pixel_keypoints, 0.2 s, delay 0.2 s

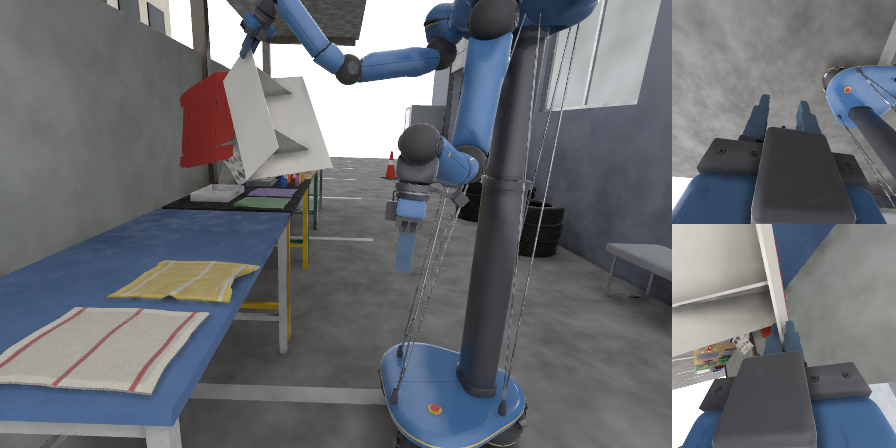R -306 -571 1207, -56 64 53, -70 -3 -71, 8. L 131 72 693, -10 98 19, 21 -16 96, 40. Base. Camera 1232, 3 -97 -26

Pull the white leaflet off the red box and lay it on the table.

R425197500412247497407245502 L575463500 B500500500
